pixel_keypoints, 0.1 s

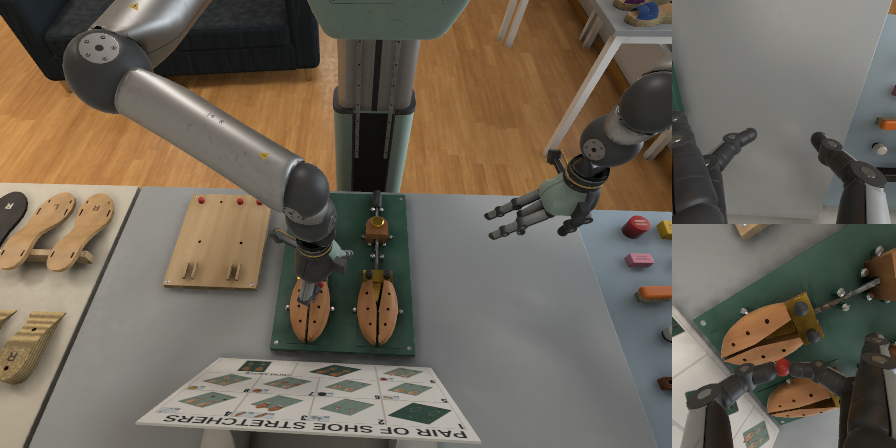R -32 121 775, 3 57 82, 44 -74 50, 12, tips 0 -17 129, 23 92 138, 0 12 130, -23 90 139. L 405 10 756, 2 56 82, 100 2 -4, 62, tips 0 41 145, 23 -102 129, 0 -39 146, -23 -102 129. Base. Camera 775, -2 -57 -82

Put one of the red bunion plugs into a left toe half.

R479547512482597514486586506t500502499i500501500m500496498r500501499 L734448500727507500681506500t500500500i500500500m500500500r500500500 B500500500
